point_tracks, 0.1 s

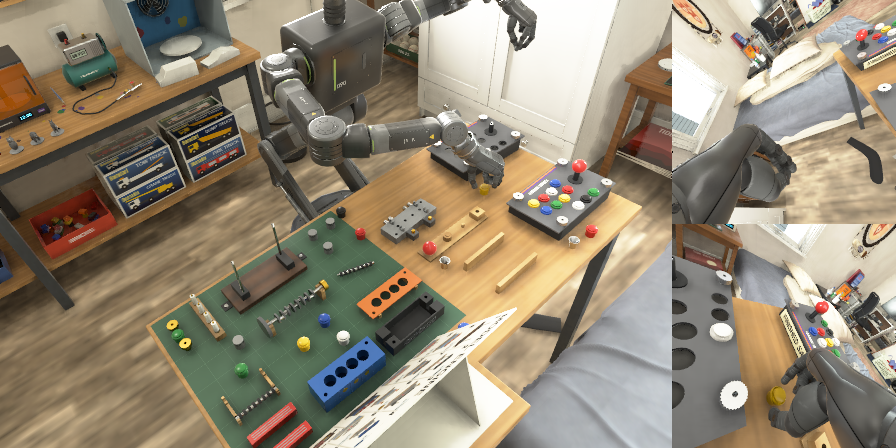R 406 -108 1336, 10 70 70, 99 0 -14, 22, tips 15 21 124, 15 73 125, 7 44 74, -10 40 66, -21 39 59. L 570 -558 1535, 10 71 70, -84 -32 44, 0, tips 12 -44 121, 24 -47 125, 7 -54 126, -10 -42 61, -22 -40 55. Base. Camera 1735, -10 -70 -70
0: (489.1, 147.6, 1.251)
1: (475.8, 183.4, 1.339)
2: (491.8, 183.2, 1.333)
3: (0.015, 0.021, 0.124)
4: (0.015, 0.073, 0.125)
5: (0.007, 0.044, 0.074)
6: (-0.010, 0.040, 0.066)
7: (-0.021, 0.039, 0.059)
10: (523.2, 6.0, 1.452)
11: (513.5, 44.5, 1.540)
12: (519.9, 45.5, 1.531)
13: (0.012, -0.044, 0.121)
14: (0.024, -0.047, 0.125)
15: (0.007, -0.054, 0.126)
16: (-0.010, -0.042, 0.061)
17: (-0.022, -0.040, 0.055)
base: (0.000, 0.000, 0.000)

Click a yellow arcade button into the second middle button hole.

0: (489.0, 149.4, 1.254)
1: (475.8, 185.0, 1.342)
2: (491.8, 184.8, 1.336)
6: (-0.010, 0.040, 0.065)
7: (-0.021, 0.040, 0.058)
10: (523.2, 5.9, 1.452)
11: (513.5, 44.4, 1.540)
12: (520.0, 45.5, 1.531)
13: (0.012, -0.043, 0.121)
15: (0.006, -0.051, 0.124)
17: (-0.021, -0.040, 0.054)
